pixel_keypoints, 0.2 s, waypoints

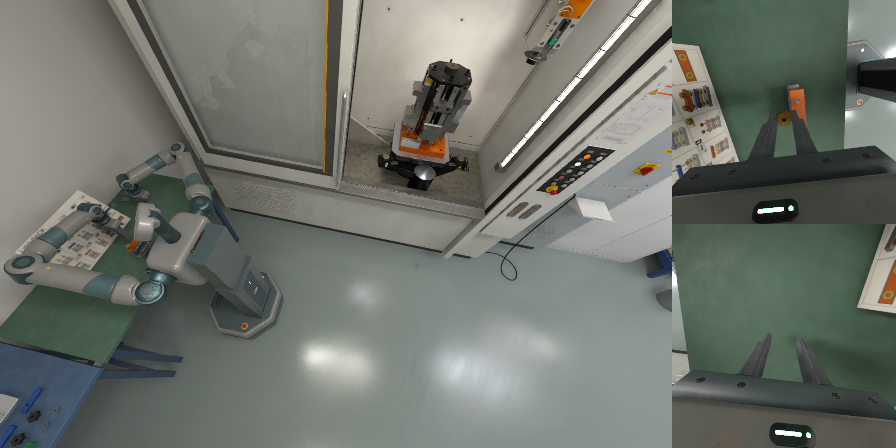R -1231 -111 1616, -5 53 85, -98 -19 6, 46. L -1228 69 1409, -6 53 85, 98 20 -6, 26. Base. Camera 1460, 5 -52 -85

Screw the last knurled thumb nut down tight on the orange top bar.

R305457500 L282499509299515509295514508 B500500500
